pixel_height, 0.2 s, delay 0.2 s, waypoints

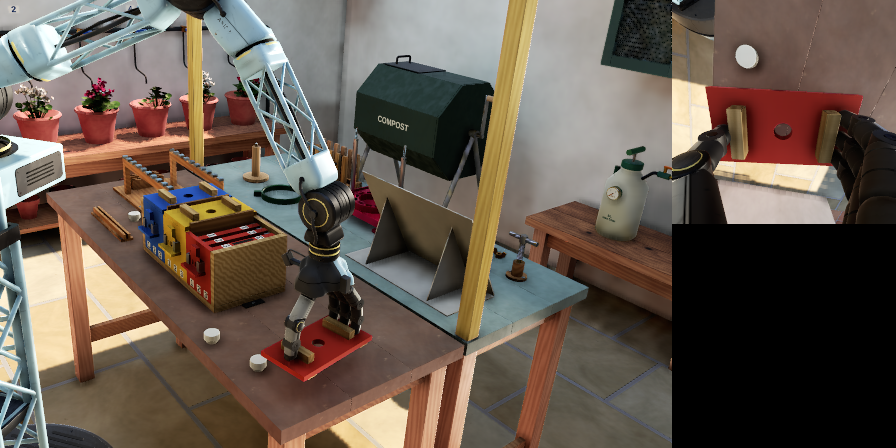R 14 727 1125, 1 100 0, 66 0 75, 134, tips 0 -81 176, 30 77 178, 0 77 178, -30 76 178. Base. Camera 832, 3 40 92, 100 -7 0

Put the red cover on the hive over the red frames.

R321287209500501501486t500533503i500482502m500481502r500482502 B500500500
